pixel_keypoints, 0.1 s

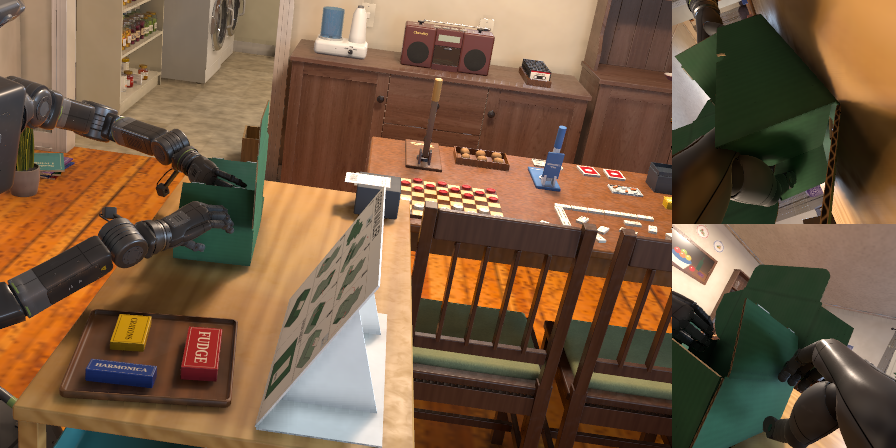R -254 21 1721, 38 38 84, 63 -77 6, 45, tips 15 16 125, 20 74 125, 4 78 125, -12 78 122, -27 80 110. L -222 -50 1965, 88 43 19, -4 -35 94, 0, tips 15 -41 124, 20 -54 126, 4 -53 125, -13 -48 122, -28 -50 110. Base. Camera 779, 12 -92 -38

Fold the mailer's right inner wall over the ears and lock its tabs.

R342471510365532504384489509t500500500i501503501m500500500r500500500l500500500 L356438502403470503403475503t502478490i500516493m501508496r500500500l500500500 B500500500
